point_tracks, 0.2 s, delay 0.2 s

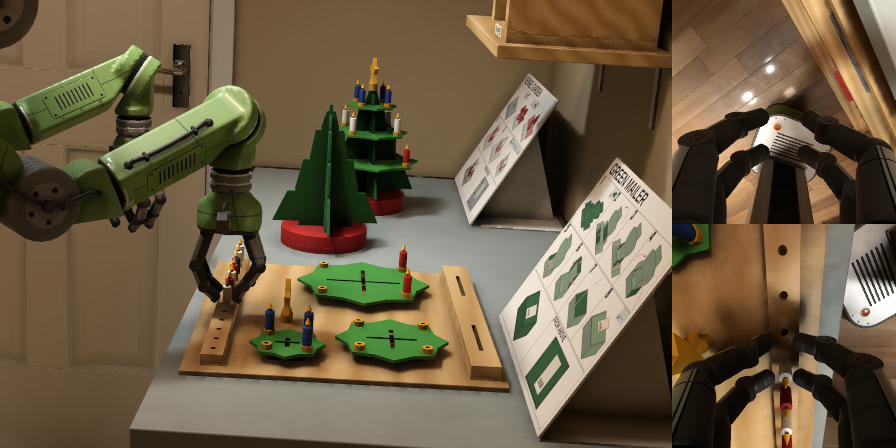R -159 95 1629, -6 96 26, -100 -6 -1, 16, tips 18 -16 146, 18 15 146, -18 16 146, -18 -17 146. L -351 -7 1922, -6 96 26, 79 21 -58, 26, tips 18 21 146, 18 -21 147, -18 -21 147, -18 21 147. Base. Camera 578, 6 -96 -26
0: (229.0, 208.7, 1.598)
1: (238.2, 289.0, 1.629)
2: (213.8, 287.5, 1.629)
3: (0.018, -0.016, 0.146)
4: (0.018, 0.015, 0.146)
5: (-0.018, 0.016, 0.146)
6: (-0.018, -0.017, 0.146)
10: (132.4, 150.4, 1.890)
11: (140.5, 221.5, 1.908)
12: (122.2, 215.9, 1.935)
13: (0.018, 0.021, 0.146)
14: (0.018, -0.021, 0.147)
15: (-0.018, -0.021, 0.147)
16: (-0.018, 0.021, 0.147)
base: (0.000, 0.000, 0.000)

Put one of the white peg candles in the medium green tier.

0: (228.5, 211.9, 1.598)
1: (237.4, 292.0, 1.630)
2: (214.0, 290.7, 1.629)
3: (0.018, -0.014, 0.146)
4: (0.018, 0.013, 0.146)
5: (-0.018, 0.014, 0.146)
6: (-0.018, -0.015, 0.146)
10: (132.2, 150.4, 1.890)
11: (140.3, 221.5, 1.908)
12: (122.0, 215.9, 1.935)
